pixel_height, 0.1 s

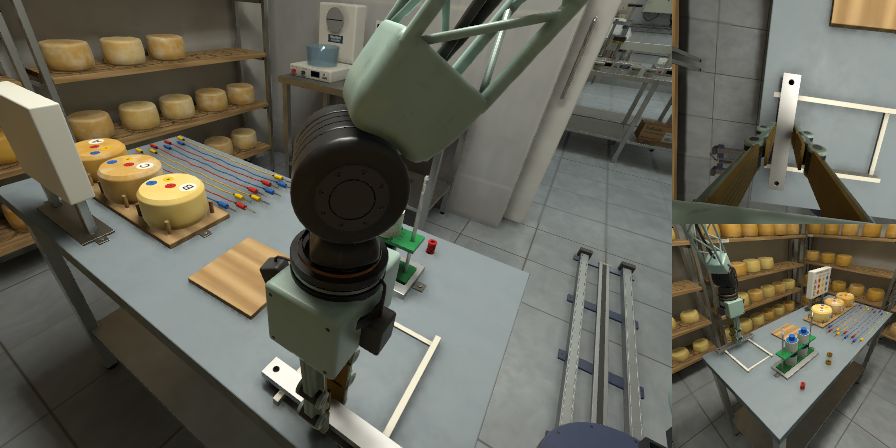R 14 453 240, 0 100 0, 57 0 82, 31. Base. Camera 496, 3 56 83, 100 -6 0

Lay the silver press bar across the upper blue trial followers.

R328385063500500500492 B500500500
